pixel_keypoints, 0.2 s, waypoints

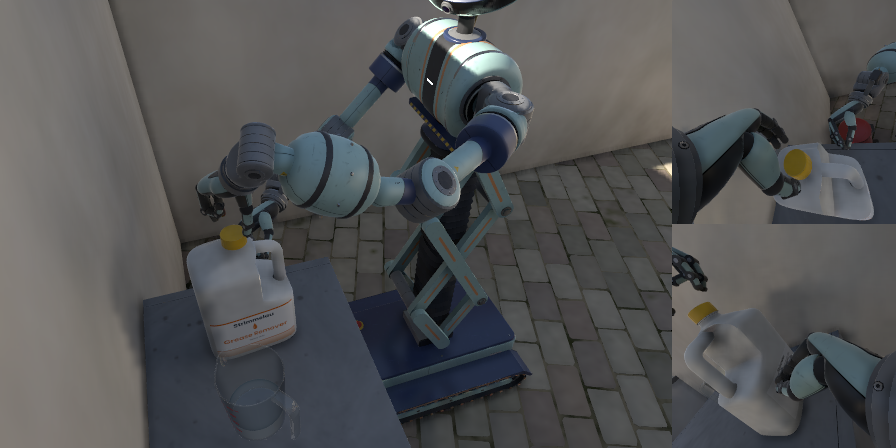R -163 66 1111, 31 84 -44, -95 22 -24, 0, tips 14 42 124, 21 51 126, 4 49 125, -12 51 122. L -183 -5 882, -1 75 66, 78 42 -47, 58, tips 15 -11 124, 24 -84 125, 6 -84 125, -10 -40 66. Camera 902, -1 -75 -67

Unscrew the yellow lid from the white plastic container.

R414478497t501503499i500497499m500499500r500501500 L387421519410518515384488520t500501500i500501500m500501500r499500500
